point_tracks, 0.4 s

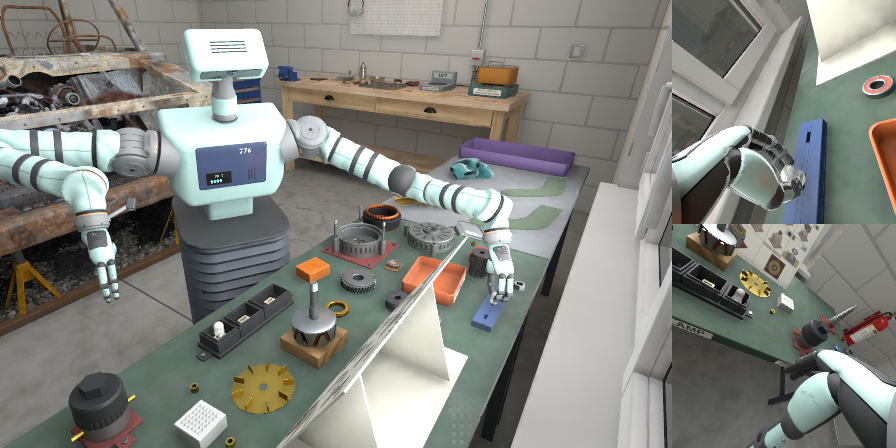R -471 121 871, -6 85 53, 42 50 -75, 81, tips 13 -10 103, 18 89 104, 3 90 105. L 372 163 968, -2 90 43, -18 -43 88, 16, tips 13 -28 103, 19 -56 104, 6 -56 104. Base. Camera 606, 1 -90 -43
0: (98.0, 232.8, 0.808)
1: (111.2, 266.3, 0.909)
2: (112.1, 295.4, 0.833)
3: (0.013, -0.010, 0.103)
4: (0.018, 0.089, 0.104)
5: (0.003, 0.090, 0.105)
10: (503.8, 247.7, 0.916)
11: (490.0, 288.3, 0.984)
12: (497.9, 297.1, 0.952)
13: (0.013, -0.028, 0.103)
14: (0.019, -0.056, 0.104)
15: (0.006, -0.056, 0.104)
base: (0.000, 0.000, 0.000)

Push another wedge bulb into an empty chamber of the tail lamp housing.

0: (97.9, 232.8, 0.808)
1: (111.2, 266.3, 0.909)
2: (112.0, 295.4, 0.834)
10: (503.6, 249.2, 0.918)
11: (488.4, 287.9, 0.992)
12: (499.3, 300.1, 0.948)
13: (0.012, -0.017, 0.105)
14: (0.020, -0.060, 0.105)
15: (0.006, -0.060, 0.106)
